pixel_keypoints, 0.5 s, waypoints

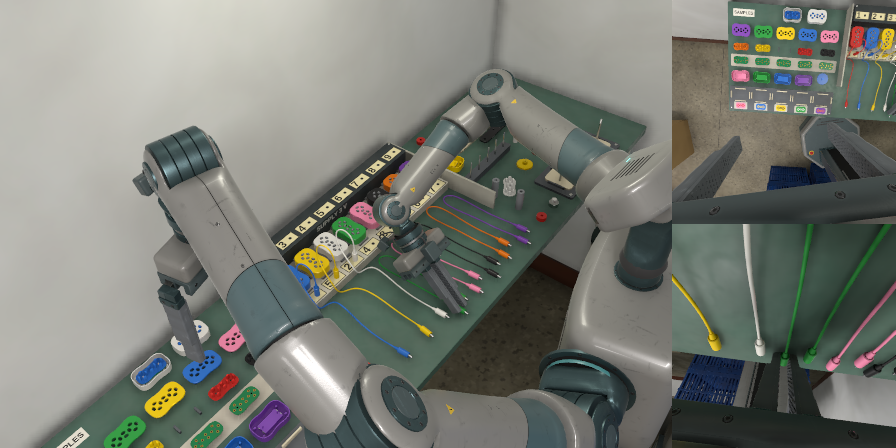R 269 178 1569, 58 80 14, 66 -56 50, 11. L -148 120 949, 7 71 70, 48 -64 60, 128. Base. Camera 1264, -7 -71 -70

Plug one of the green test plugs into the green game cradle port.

R592535479612605495618597491 L372541500420575500357693500 B500500500
